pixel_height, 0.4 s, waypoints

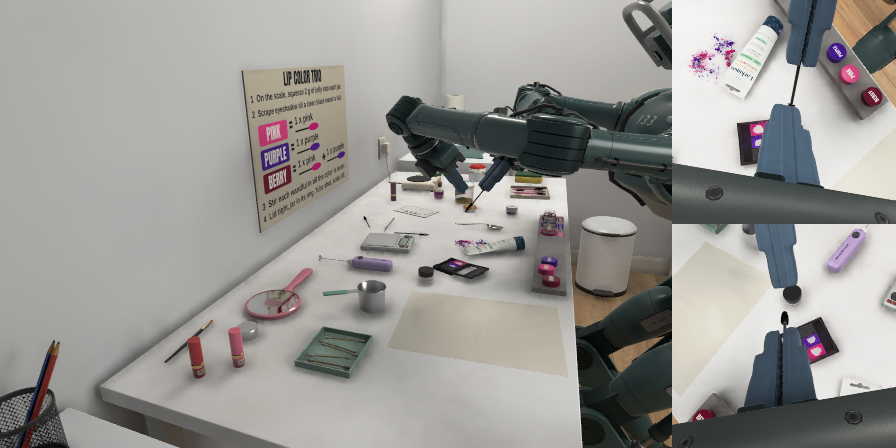R 317 263 989, -68 65 -33, -43 1 90, 2. L 256 259 970, 60 77 23, 36 1 -93, 0. Base. Camera 458, -2 32 95, 100 5 0

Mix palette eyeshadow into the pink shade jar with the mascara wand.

R482201153509510477498 L446214126498532508500 B500500500
